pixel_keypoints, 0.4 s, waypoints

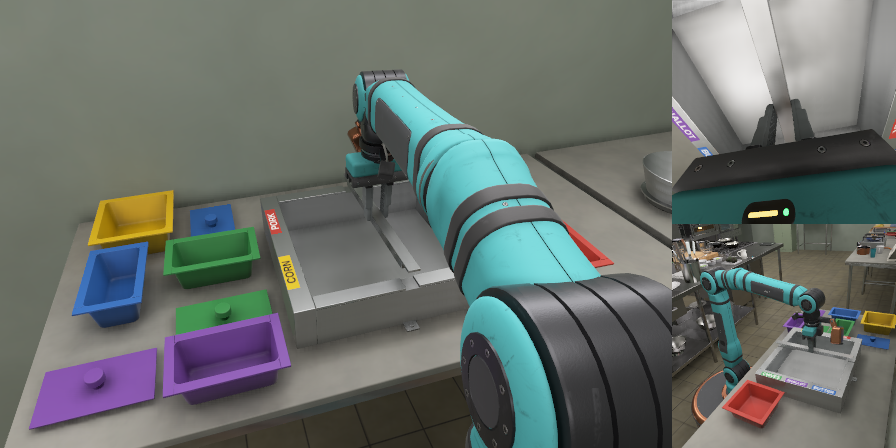R 77 -24 846, 1 82 57, -96 17 -23, 22. Camera 585, -1 -82 -57

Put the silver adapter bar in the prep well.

R542401504544483501534486507
